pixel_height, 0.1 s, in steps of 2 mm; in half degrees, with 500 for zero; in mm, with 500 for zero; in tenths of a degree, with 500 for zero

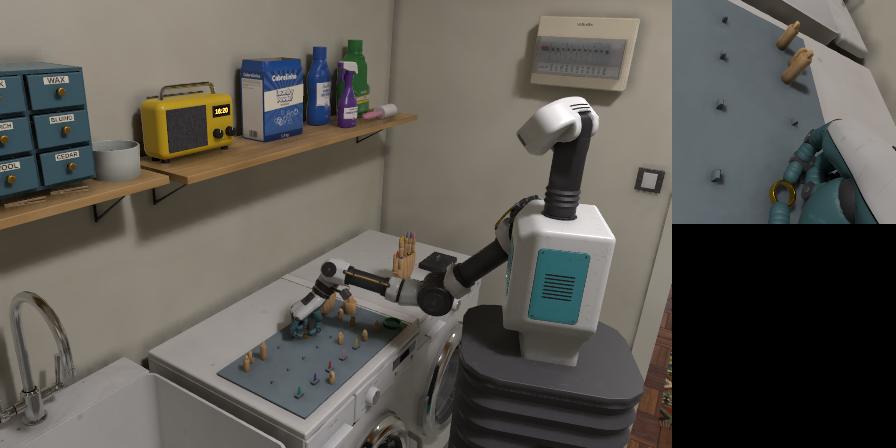R -65 898 1413, 0 100 0, -89 0 -45, 9, tips 18 30 106, 18 63 107, 6 44 67, -10 40 59, -21 40 54. Base. Camera 1761, 1 35 94, 100 -3 0

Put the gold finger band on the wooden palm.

R306326447500504500491t500507497i501493497m500500498r500501498l500501498 B500500500
